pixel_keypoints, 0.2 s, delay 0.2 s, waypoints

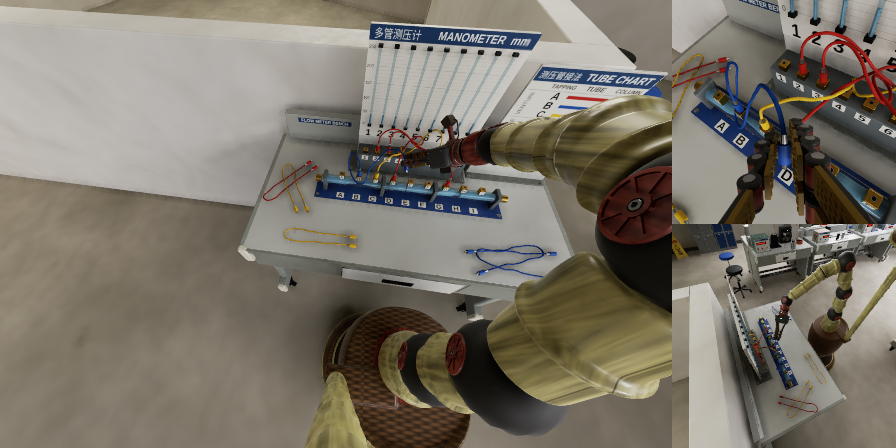R 236 -202 728, -41 -12 91, 86 -38 34, 12. Base. Camera 746, 0 -50 -87

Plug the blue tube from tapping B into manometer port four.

R600387555570373526576371518 B501500500
